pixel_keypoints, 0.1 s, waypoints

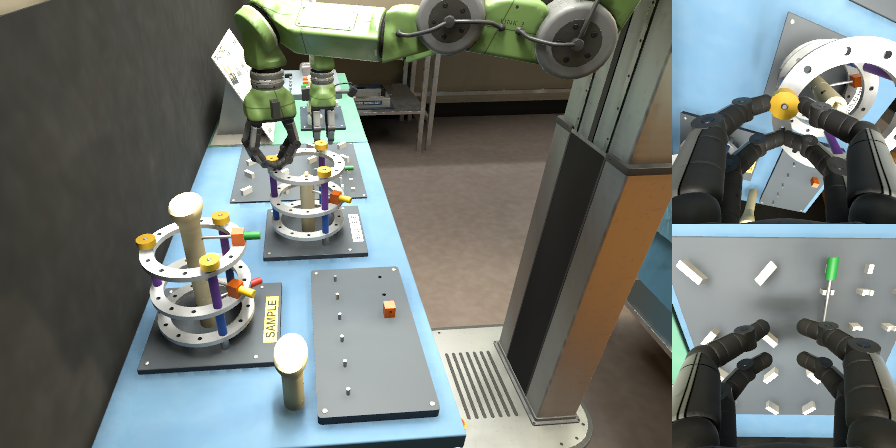R -35 -236 1265, 0 84 55, 11 54 -83, 24, tips 18 -20 147, 18 20 146, -18 21 146, -18 -20 146. L -122 -122 915, 0 84 54, 93 -21 32, 19, tips 18 18 146, 18 -18 146, -18 -5 142, -18 5 142. Base. Camera 564, 0 -84 -54

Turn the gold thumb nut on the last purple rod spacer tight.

R485304500485363503487375498t500500500i500500500m500500500r500500500 L430316498441406493428405504t500468482i500545471m500531479r500469479 B499500500
